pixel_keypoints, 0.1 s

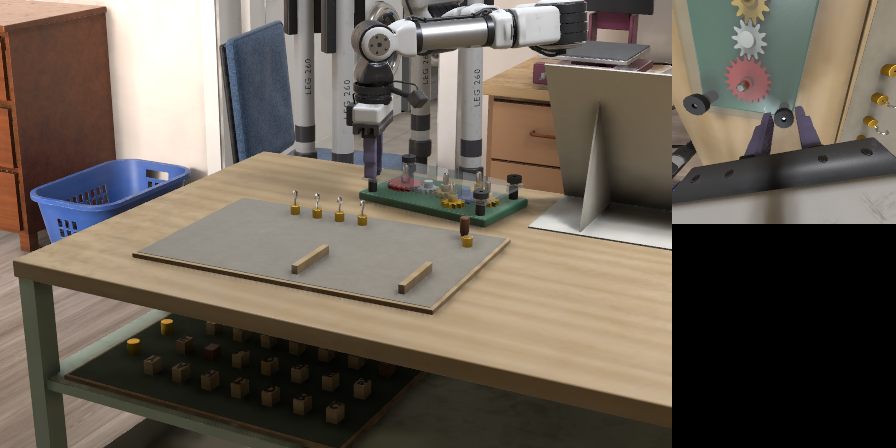R 65 -98 1968, 1 95 33, -26 32 -91, 31. Base. Camera 604, -1 -95 -32

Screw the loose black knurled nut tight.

R536316500537413493534417507 B500500500
